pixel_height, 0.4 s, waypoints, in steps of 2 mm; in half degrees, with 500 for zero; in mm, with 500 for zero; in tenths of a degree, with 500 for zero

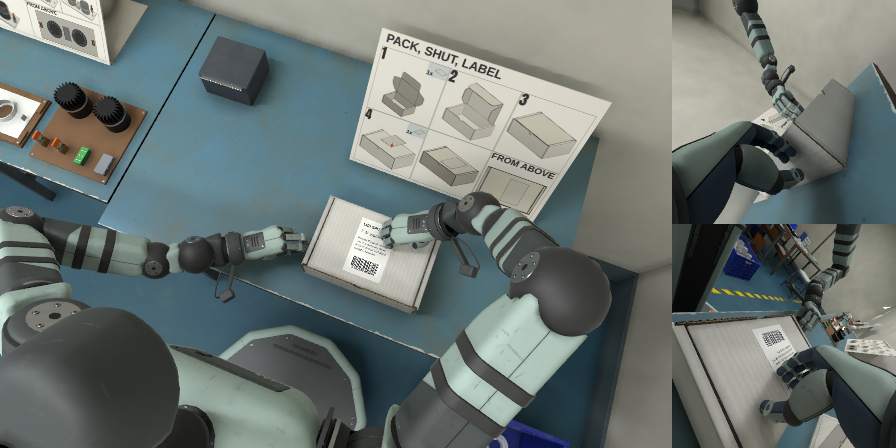R 124 885 238, 0 100 1, -100 0 8, 36, tips 12 15 104, 18 64 105, 4 63 105, -10 64 103. L -82 926 241, 66 73 15, -72 68 -17, 16, tips 12 -25 105, 20 -53 106, 5 -54 105, -8 -34 55. Base. Camera 1777, -1 95 30, 100 1 0

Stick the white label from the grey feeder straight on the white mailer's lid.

R401243450500500500503t498498500i500500500m500502500r500500500 L291246427500500500512t500506500i501489500m500494500r500500500 B500500500
